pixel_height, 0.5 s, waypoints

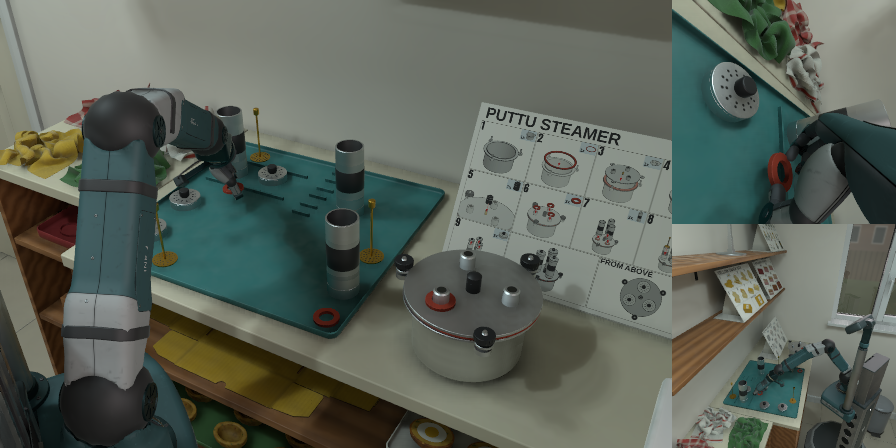R -222 755 1266, 35 92 15, -34 -2 94, 20, tips 16 22 106, 17 71 107, 6 44 70. Base. Camera 781, -1 56 83, 100 2 0

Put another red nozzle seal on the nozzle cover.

R239159105500503500499t500500500i500499500m500500500 B500500500
